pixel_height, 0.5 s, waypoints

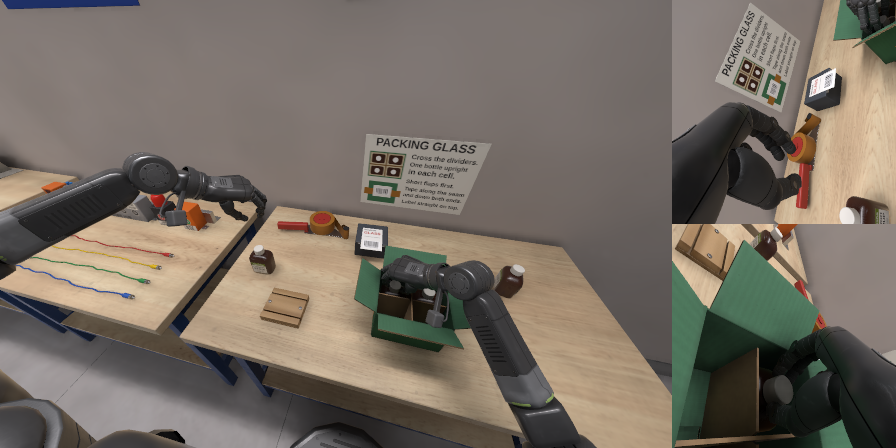R 168 545 374, -2 96 29, -81 -19 56, 25, tips 13 24 124, 23 64 125, 6 65 125, -10 43 56, -22 42 51. L -219 355 459, 7 94 34, -90 20 -38, 22, tips 15 -28 124, 23 -65 126, 6 -65 125, -10 -41 66, -21 -40 59. Base. Head 13 40. Camera 657, 0 64 76, 100 0 0

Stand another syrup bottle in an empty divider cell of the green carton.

R399276149500501500506t500497500i500504500m500503500r500500500l500500500 L250214301500500500501t500500500i500500500m500501500r500500500l500500500 B500500500 E500500
